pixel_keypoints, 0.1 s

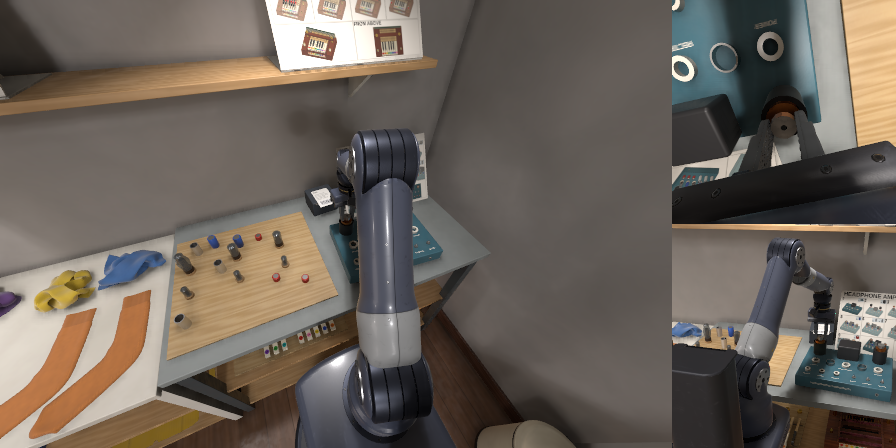R 40 -30 841, 0 70 72, -93 27 -26, 28. Base. Camera 1567, 0 -70 -72

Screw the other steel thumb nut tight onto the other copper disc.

R511447500517483501503490498 B500500500
